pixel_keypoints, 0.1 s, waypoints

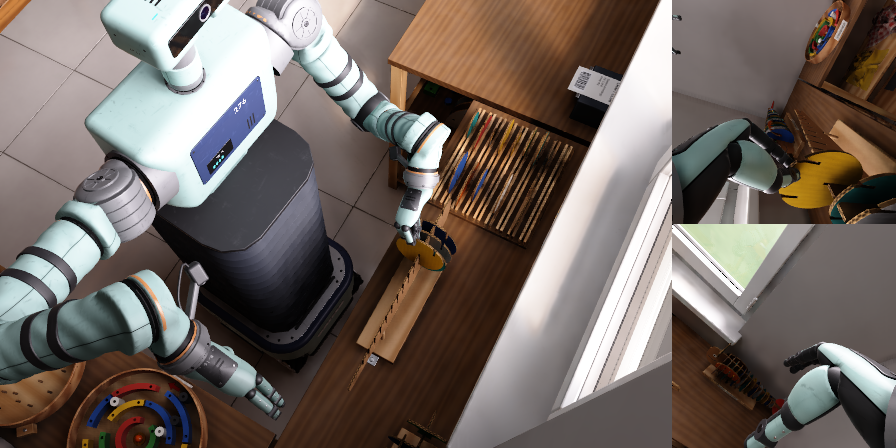R -115 205 808, 7 41 91, 81 51 -28, 81, tips 13 -10 103, 18 89 104, 3 90 105. L 152 28 1211, 28 65 70, 50 -73 47, 0, tips 13 -33 104, 14 -45 106, 5 -37 59. Base. Camera 2091, -7 -40 -91

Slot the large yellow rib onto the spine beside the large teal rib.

R391707500381702500441769500 L563462513578518512574530512t501495499i501505499m500500500 B501499500
